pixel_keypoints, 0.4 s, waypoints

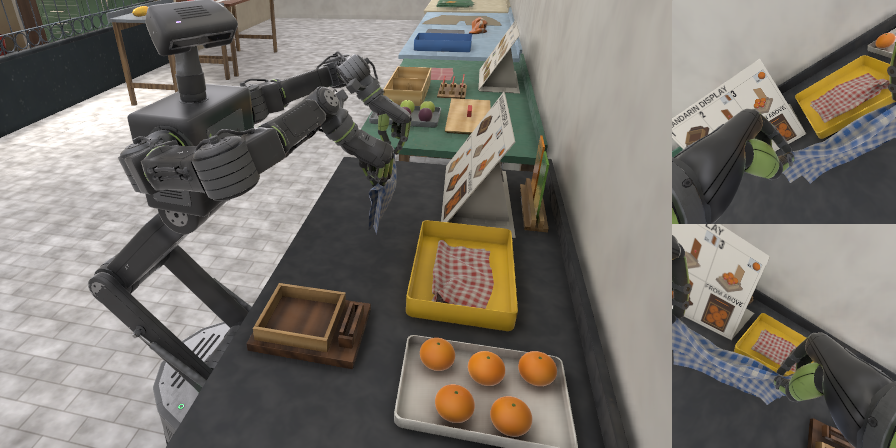R 97 -96 1143, 13 76 63, 96 5 -26, 0, tips 16 38 124, 17 54 125, 6 44 64, -10 43 57, -21 41 51. L 151 -191 1296, 4 93 35, -97 -5 25, 0, tips 16 -37 123, 17 -50 123, 7 -45 63, -10 -43 56, -22 -42 51. Base. Camera 711, -2 -86 -51

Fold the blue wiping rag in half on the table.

R559388502562455500572455499t500512497i501490496m500500500r500500500l500500500 L583331497583403495590402494t500487495i502510496m500500500r500500500l500500500 B500500500
